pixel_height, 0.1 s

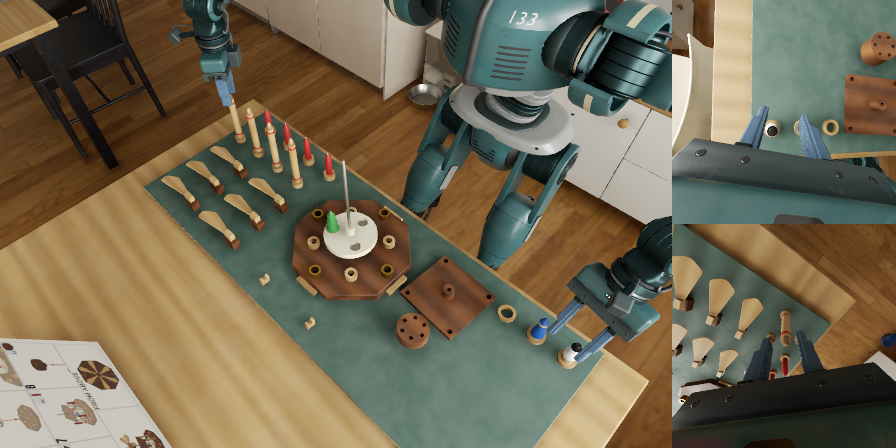R -269 685 894, 0 100 -1, 2 1 100, 34. L 332 744 328, -43 86 -26, -53 -1 85, 43. Base. Camera 833, -4 79 61, 100 5 0

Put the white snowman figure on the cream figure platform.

R227093148 L573342073500506499500
